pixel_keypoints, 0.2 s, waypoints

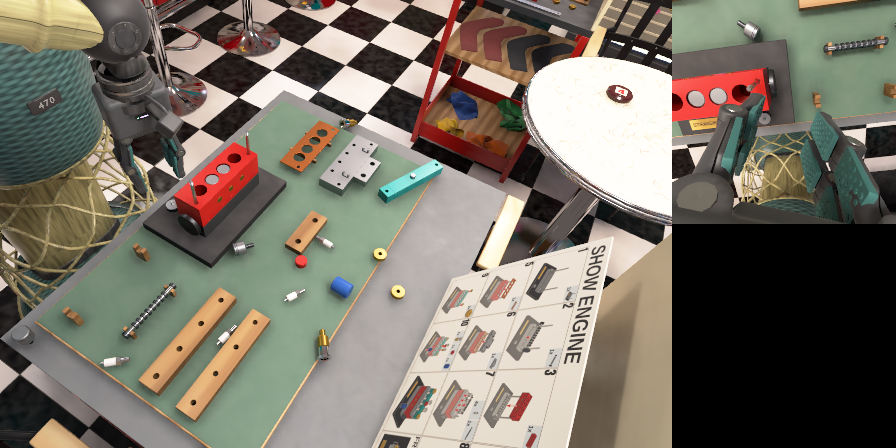R -277 -87 684, -9 60 79, -81 42 -42, 47. Base. Camera 724, 10 -59 -80

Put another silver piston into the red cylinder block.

R265359474313443474265460481 B500500500
